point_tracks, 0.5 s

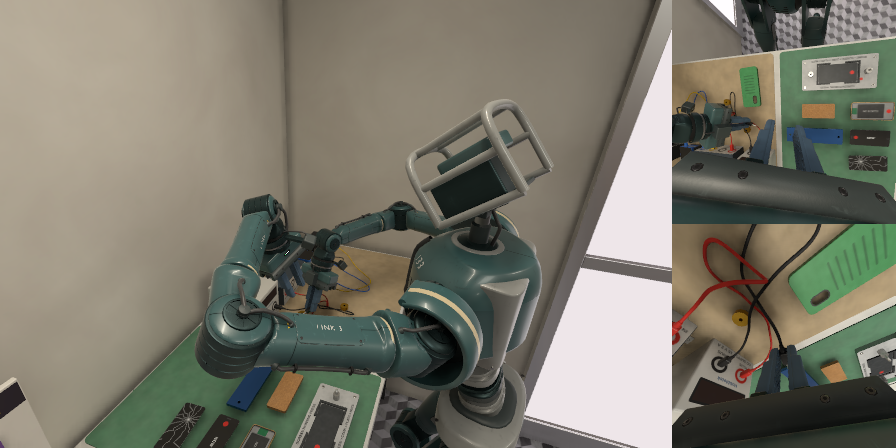R -75 248 1069, -25 96 15, 78 29 -56, 11. L -95 144 817, 26 81 52, -54 57 -62, 27. Base. Camera 775, 3 -90 -43
0: (319.6, 267.8, 1.052)
1: (306.3, 303.0, 1.078)
2: (313.8, 307.2, 1.061)
10: (275.8, 244.9, 0.755)
11: (287.7, 292.4, 0.803)
12: (300.0, 278.6, 0.832)
base: (0.000, 0.000, 0.000)

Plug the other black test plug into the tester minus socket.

0: (323.9, 256.2, 1.099)
1: (310.1, 285.5, 1.149)
2: (310.9, 289.1, 1.131)
